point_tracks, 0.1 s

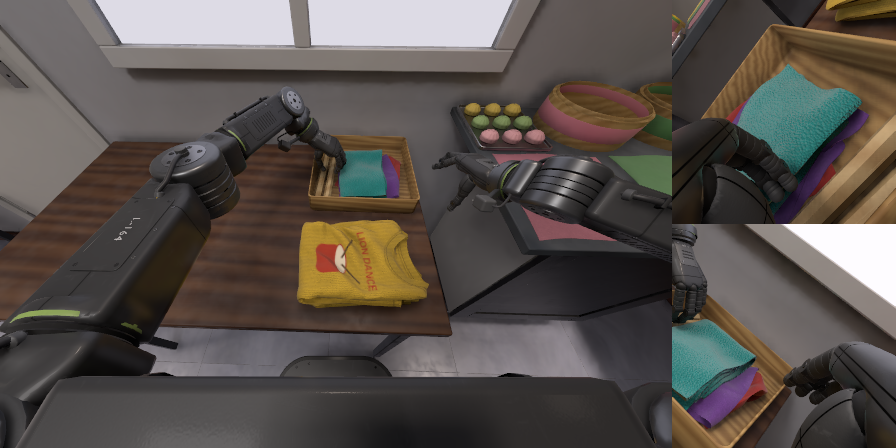R 231 -82 479, -20 30 93, -17 -95 27, 81, tips 12 -10 103, 18 88 105, 3 89 106, -11 90 102, -24 88 86. L -17 -163 661, 5 50 86, -99 -12 12, 26, tips 13 -20 104, 17 -58 105, 4 -59 105, -11 -58 102, -23 -60 92. Base. Head 0 54. Camera 1246, 0 -59 -81
0: (490.9, 151.1, 0.366)
1: (450.6, 206.5, 0.465)
2: (436.6, 163.9, 0.492)
3: (0.012, -0.010, 0.103)
4: (0.018, 0.088, 0.105)
5: (0.003, 0.089, 0.106)
6: (-0.011, 0.090, 0.102)
7: (-0.024, 0.088, 0.086)
10: (325.8, 133.4, 0.557)
11: (321.6, 167.1, 0.663)
12: (336.8, 168.5, 0.658)
13: (0.013, -0.020, 0.104)
14: (0.017, -0.058, 0.105)
15: (0.004, -0.059, 0.105)
16: (-0.011, -0.058, 0.102)
17: (-0.023, -0.060, 0.092)
base: (0.000, 0.000, 0.000)
head: (0.002, 0.941)

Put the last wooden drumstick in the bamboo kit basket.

3: (0.012, -0.010, 0.104)
4: (0.018, 0.089, 0.104)
5: (0.003, 0.090, 0.106)
6: (-0.011, 0.089, 0.102)
10: (324.5, 124.4, 0.537)
11: (320.4, 160.8, 0.643)
12: (336.2, 162.1, 0.638)
14: (0.018, -0.059, 0.106)
15: (0.004, -0.058, 0.105)
17: (-0.024, -0.060, 0.092)
head: (0.004, 0.940)
